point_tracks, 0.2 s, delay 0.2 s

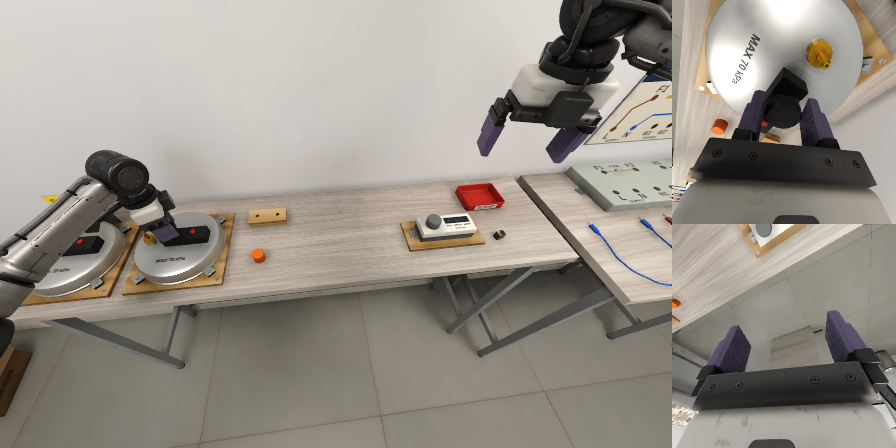R 284 -119 383, 0 62 78, 99 13 -10, 94. L -421 9 618, 0 63 78, -53 -66 53, 45. Base. Camera 592, 0 -62 -78
0: (579.9, 55.5, 0.289)
1: (481.2, 141.7, 0.389)
2: (560.1, 148.9, 0.377)
10: (134.8, 191.4, 0.525)
11: (163.0, 218.1, 0.635)
12: (167.4, 235.7, 0.601)
base: (0.000, 0.000, 0.000)

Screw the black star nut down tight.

10: (134.7, 191.4, 0.525)
11: (163.3, 219.3, 0.633)
12: (167.0, 234.2, 0.603)
